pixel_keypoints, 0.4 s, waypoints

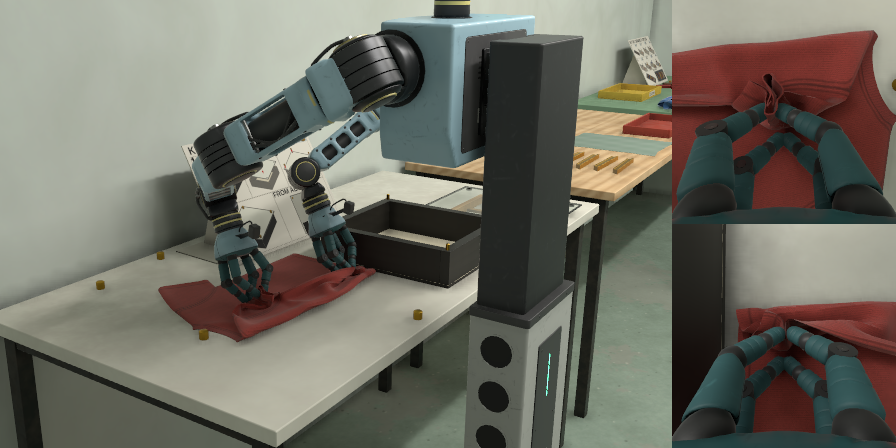R 16 93 1795, 39 92 -1, -57 24 -79, 0, tips 18 -6 132, 19 10 131, -19 5 132, -19 -5 132. L -171 140 1632, 31 95 -6, -73 20 -65, 0, tips 19 -2 129, 19 -19 130, -19 -5 132, -19 5 132. Base. Camera 1446, 0 -96 -30

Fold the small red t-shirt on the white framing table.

R485488501511559499506563499t501518490i500475487m500476485r500524485 L397520499413606497419603494t499490494i500519493m500524485r500476485 B500500500
